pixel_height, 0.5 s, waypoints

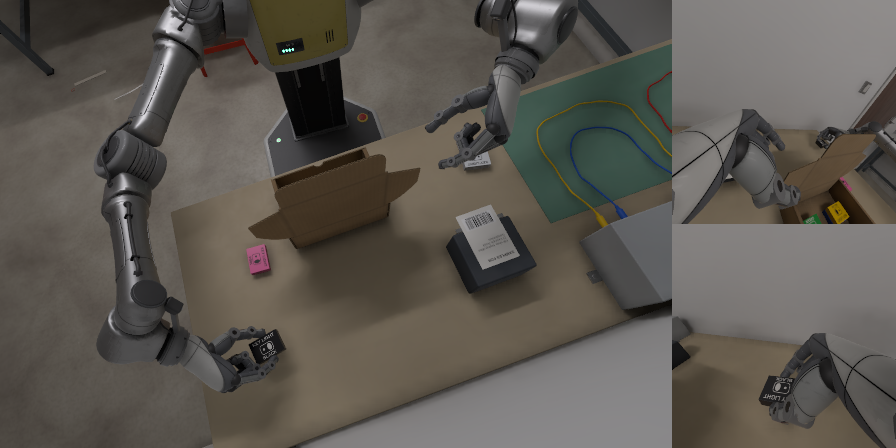R -196 707 25, 62 70 35, 47 2 -88, 24, tips 14 23 134, 17 76 135, 7 49 67, -11 47 60. L 127 534 342, -81 56 -18, -20 2 98, 38, tips 12 -13 134, 16 -89 136, 7 -47 80, -11 -44 71. Base. Camera 765, -8 93 36, 100 9 0

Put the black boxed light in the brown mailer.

R232244106510488485485t500511499i501489498m500500500r500500500 L438142232500500500499t500500500i500500500m500500500r500500499 B500500500
